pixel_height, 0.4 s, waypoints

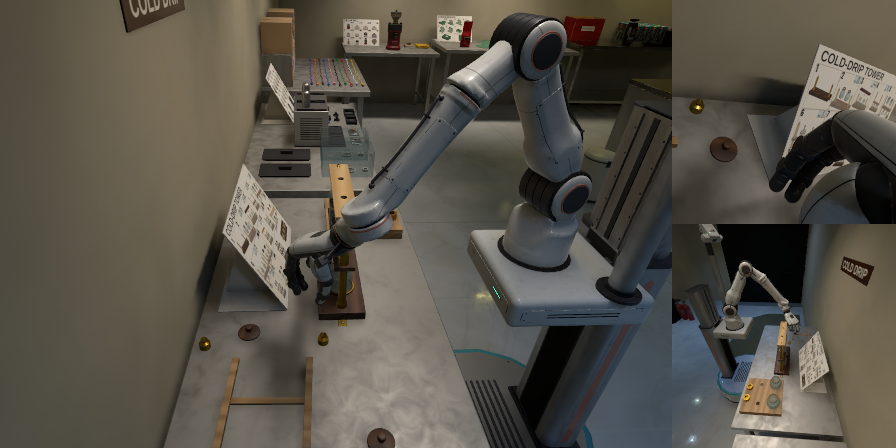R -43 670 771, 0 100 1, -75 -1 66, 41, tips 21 35 177, 34 98 178, 9 98 178, -14 57 94, -30 56 85. Base. Camera 840, 2 53 85, 100 -3 0

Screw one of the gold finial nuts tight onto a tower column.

R314329065500510500501t500500500i500500500m500500500r501500500l501500500
